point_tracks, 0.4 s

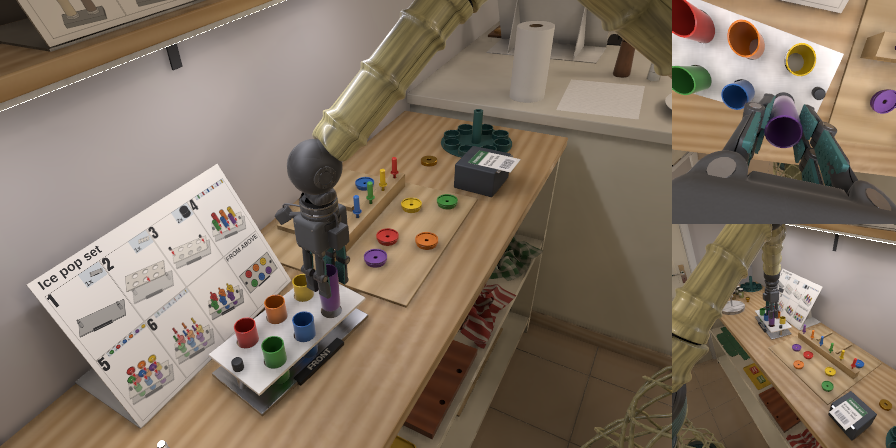R -16 98 940, 8 81 58, 65 -48 59, 35. Base. Camera 1616, -8 -81 -58
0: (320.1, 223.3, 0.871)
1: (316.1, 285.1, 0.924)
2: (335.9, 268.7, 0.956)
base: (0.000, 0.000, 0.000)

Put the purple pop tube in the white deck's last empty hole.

0: (320.7, 227.0, 0.875)
1: (318.4, 286.7, 0.931)
2: (334.8, 273.4, 0.958)
